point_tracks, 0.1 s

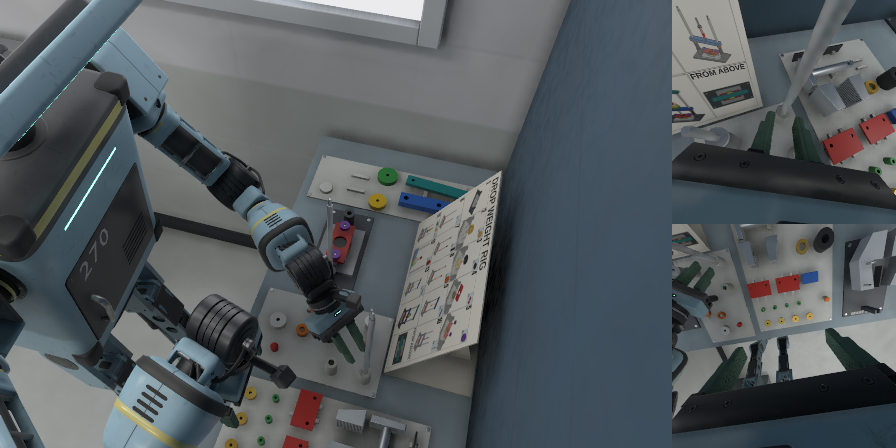R -147 256 886, -1 58 81, -22 79 -57, 110. L 41 266 1153, 46 84 29, -74 54 -40, 25. Base. Camera 1182, 1 -58 -81
0: (231.7, 354.1, 0.788)
1: (254.9, 345.9, 0.923)
2: (229.4, 424.0, 0.849)
10: (327.7, 304.7, 1.119)
11: (346.5, 357.8, 1.144)
12: (362.4, 343.9, 1.162)
base: (0.000, 0.000, 0.000)

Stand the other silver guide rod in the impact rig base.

10: (328.4, 305.8, 1.119)
11: (347.3, 358.9, 1.144)
12: (363.1, 345.0, 1.162)
